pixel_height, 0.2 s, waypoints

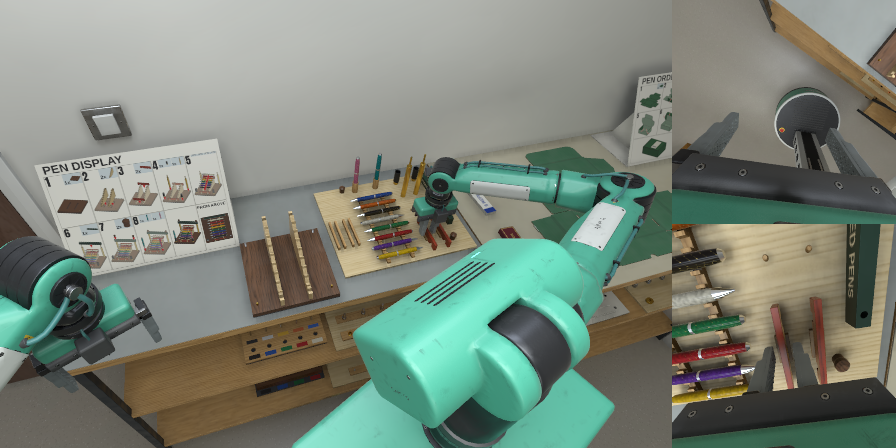R 296 881 762, 0 100 0, 96 0 29, 23. L -302 584 246, 0 100 0, 78 0 63, 110. Camera 915, 3 75 66, 100 -4 0

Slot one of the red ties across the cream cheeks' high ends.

R426230029500500500500 L113356331
